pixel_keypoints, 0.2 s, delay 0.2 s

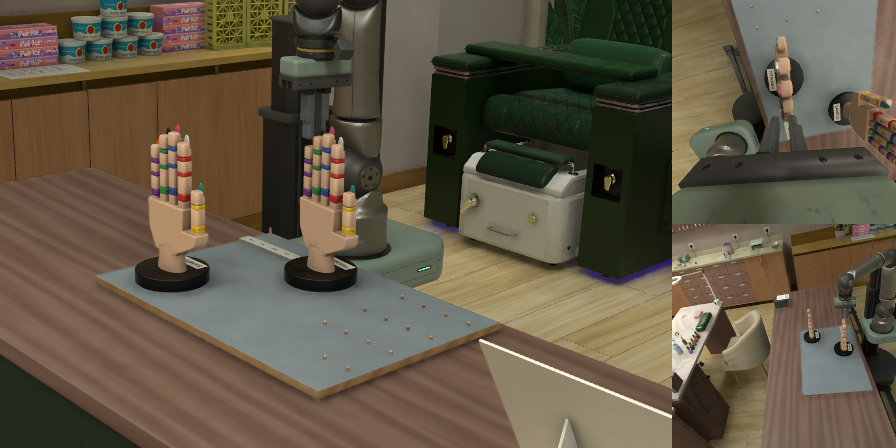R -36 -152 1826, -3 96 29, -81 14 -56, 13. Base. Camera 670, 3 -95 -30

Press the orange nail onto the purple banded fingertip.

R479242499486351499469354499
